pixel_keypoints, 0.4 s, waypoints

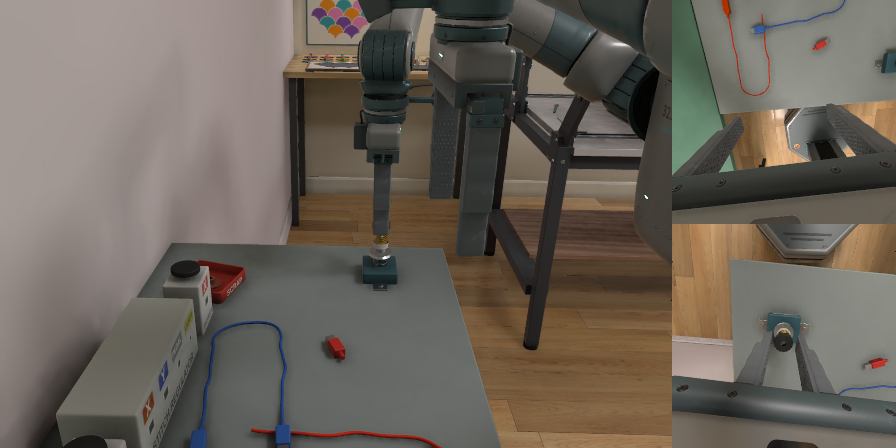R 72 -4 968, 0 92 40, -9 40 -91, 37. L 117 -12 600, -1 92 40, -3 -40 91, 128. Camera 483, 1 -92 -40

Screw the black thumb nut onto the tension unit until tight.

R547387500529487490560500512 L627300500
